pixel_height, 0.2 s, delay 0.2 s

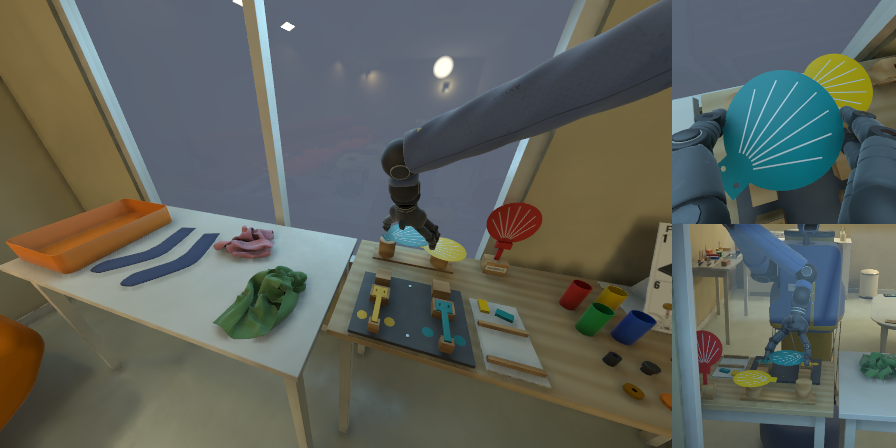R 257 426 662, 31 84 45, 82 0 -57, 144, tips 0 -85 177, 15 82 178, -15 81 178. Camera 579, 0 50 87, 100 0 0

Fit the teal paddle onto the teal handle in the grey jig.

R419240149500464500485t500505502i500495501m500497501
